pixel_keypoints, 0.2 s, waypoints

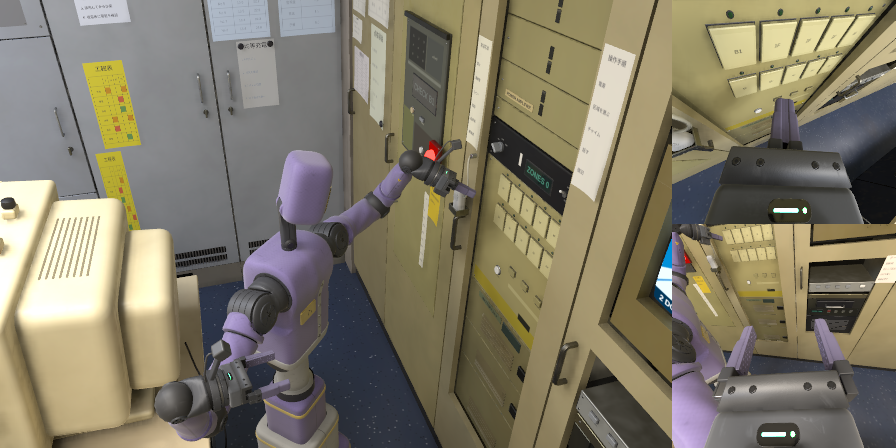R -109 263 989, 90 -19 39, 43 46 -77, 68. L 356 -82 1456, 89 46 -2, -25 45 -86, 0. Camera 2078, -2 -84 -54

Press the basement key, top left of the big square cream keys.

R373748500 L608420490646453510643447515
